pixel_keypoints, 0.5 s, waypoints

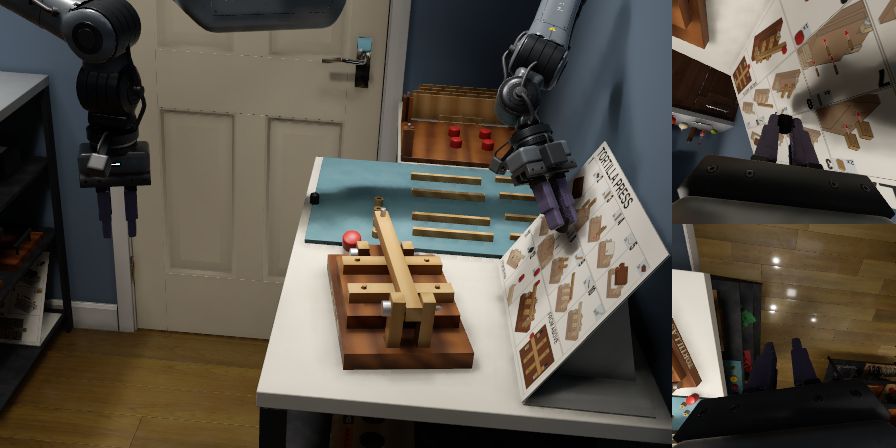R -313 3 1199, -5 89 45, -98 5 -21, 24. L 359 -8 1318, 29 93 -23, 90 -18 41, 19. Base. Camera 759, 5 -89 -45

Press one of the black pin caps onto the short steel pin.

R279387500 L698392492724497491712500502 B500500500
